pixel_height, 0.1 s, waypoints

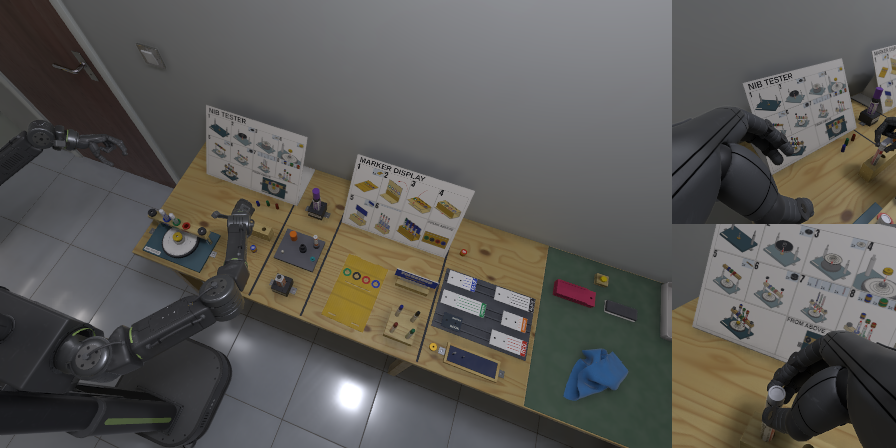R -363 1246 664, -46 87 18, 36 0 93, 10, tips 13 26 104, 20 48 105, 6 48 106, -8 34 53, -18 33 48. L -711 1032 747, 52 76 -38, -58 0 -81, 41, tips 13 -13 105, 20 -66 106, 5 -66 105, -9 -34 55, -18 -32 50. Base. Camera 1382, 0 90 44, 100 0 0

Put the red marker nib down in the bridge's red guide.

R235211136500500501490t500507498i499496499m500496499r500500499l500500498 L116157350500500500501t500501500i500500500m500500500r500500500l500500500 B500500500
